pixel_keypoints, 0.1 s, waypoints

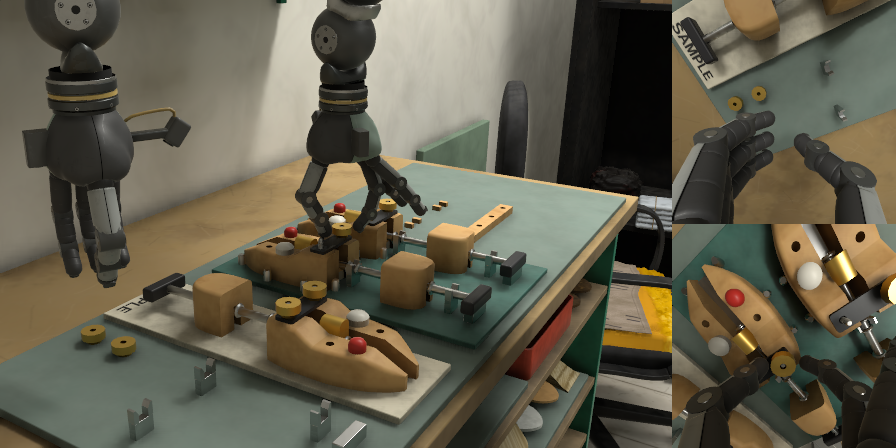R 8 -2 976, 0 94 34, 91 -14 40, 31, tips 0 -25 145, 23 101 130, 0 23 146, -23 102 129. L -223 36 719, 0 94 34, 49 30 -82, 20, tips 0 19 145, 23 -18 147, 0 -18 147, -23 -18 147. Base. Camera 1320, 1 -94 -34

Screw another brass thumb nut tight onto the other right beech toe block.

R506359500486499500525490501t500501500i500502499m500499500r500500500 L253370500271564503263545498t500500500i500500500m500500500r500500500 B500501500
